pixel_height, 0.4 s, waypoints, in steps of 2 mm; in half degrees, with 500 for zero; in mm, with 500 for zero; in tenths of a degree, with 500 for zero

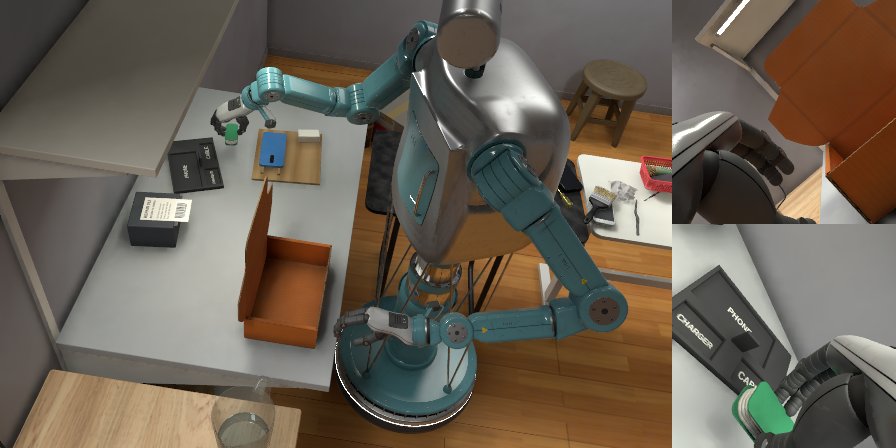R -179 1163 1425, -1 95 32, -100 1 -8, 28, tips 15 25 124, 20 68 125, 4 68 125. L 139 1152 771, -67 74 3, 74 67 -4, 45, tips 15 -17 124, 21 -77 125, 4 -76 125. Base. Camera 2054, 7 73 69, 100 -10 0

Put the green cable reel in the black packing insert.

R206133439499478501486t501519495i500487497m500492498 L348334451501500500501t500501500i500500500m500500499 B500500500
